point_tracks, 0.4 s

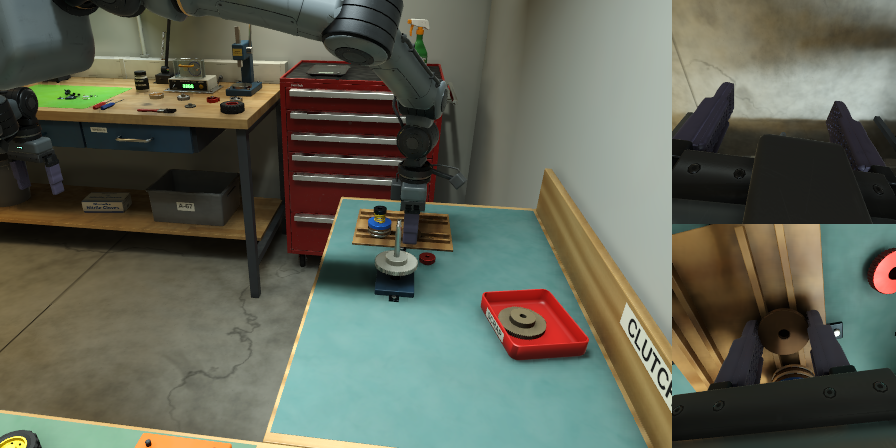R 159 18 1067, 0 89 46, -15 45 -88, 44. L -736 -95 1245, 0 89 46, 95 14 -27, 94. Base. Camera 522, 0 -89 -46
0: (413.5, 179.1, 1.012)
1: (409.4, 224.3, 1.096)
2: (408.9, 238.4, 1.039)
10: (26.3, 138.3, 1.190)
11: (58.2, 187.7, 1.230)
12: (21.7, 182.1, 1.260)
base: (0.000, 0.000, 0.000)

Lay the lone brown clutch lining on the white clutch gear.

0: (414.9, 153.1, 0.970)
1: (410.6, 203.2, 1.049)
2: (410.1, 214.6, 1.001)
10: (26.3, 138.2, 1.190)
11: (58.1, 187.6, 1.230)
12: (21.7, 182.0, 1.260)
